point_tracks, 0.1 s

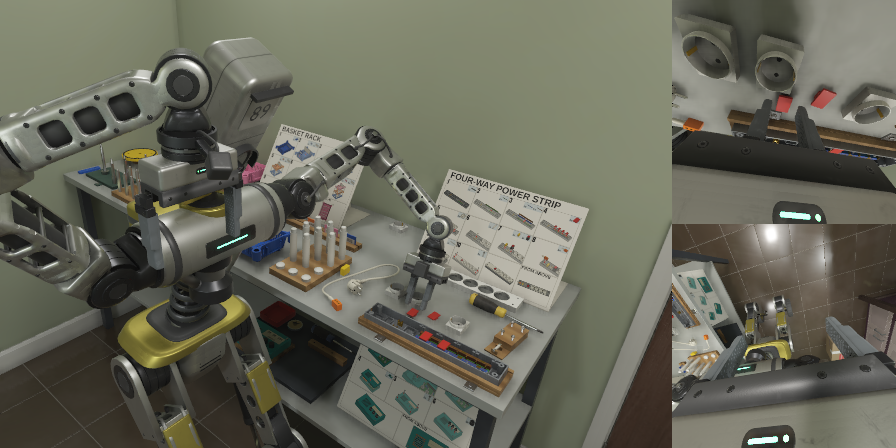R -183 23 649, -5 89 45, -64 31 -70, 110. L 212 207 1305, -26 95 17, 78 31 -54, 34. Base. Camera 793, 5 -89 -45
0: (188.4, 153.3, 0.595)
1: (234.4, 224.8, 0.695)
2: (151.2, 258.5, 0.604)
10: (428.6, 258.7, 1.285)
11: (424.2, 305.3, 1.291)
12: (406.4, 297.2, 1.320)
base: (0.000, 0.000, 0.000)

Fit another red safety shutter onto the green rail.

0: (188.5, 153.4, 0.595)
1: (234.5, 224.9, 0.695)
2: (151.2, 258.6, 0.604)
10: (427.4, 263.2, 1.291)
11: (423.1, 309.6, 1.297)
12: (405.4, 301.5, 1.326)
